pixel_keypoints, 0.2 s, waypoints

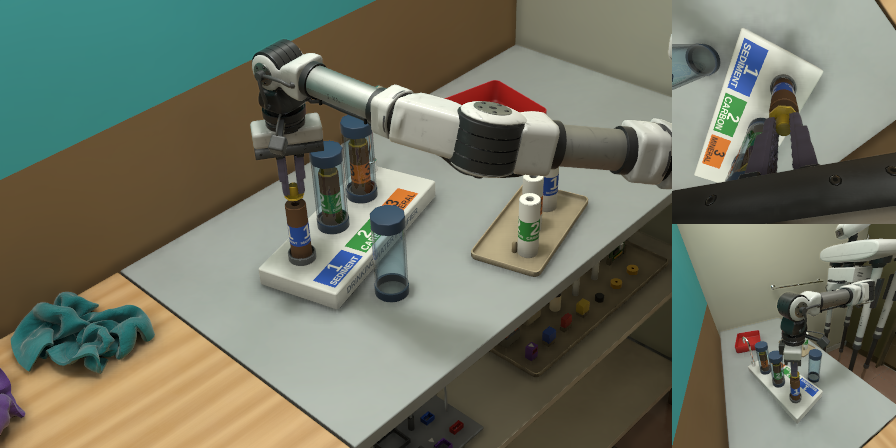R -71 -64 1636, 7 80 59, -99 14 -7, 14. Base. Camera 1949, -8 -80 -59

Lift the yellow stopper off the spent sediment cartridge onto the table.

R448335486462428487451431487 B500500500
